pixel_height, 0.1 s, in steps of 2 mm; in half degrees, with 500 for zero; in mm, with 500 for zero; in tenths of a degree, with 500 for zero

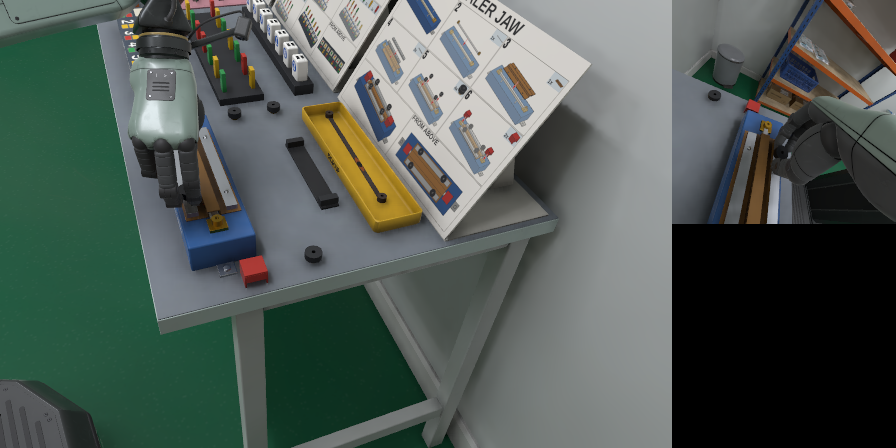R -169 482 584, 0 100 0, 7 0 -100, 22, tips 19 36 148, 31 77 150, 7 77 150, -13 52 68. Base. Camera 1361, 5 68 73, 100 -7 0

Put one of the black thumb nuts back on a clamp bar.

R186184439500500500504t500498500i499502500m500502500r500499503 B500500500
